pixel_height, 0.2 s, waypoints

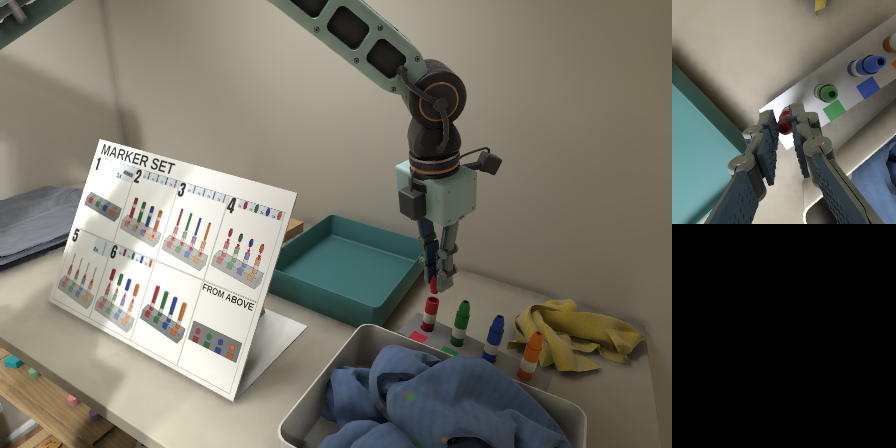R 178 350 564, 21 97 13, 53 0 -85, 14. Base. Camera 494, 3 44 90, 100 -6 0

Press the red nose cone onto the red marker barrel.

R437282128500500500494 B499499500
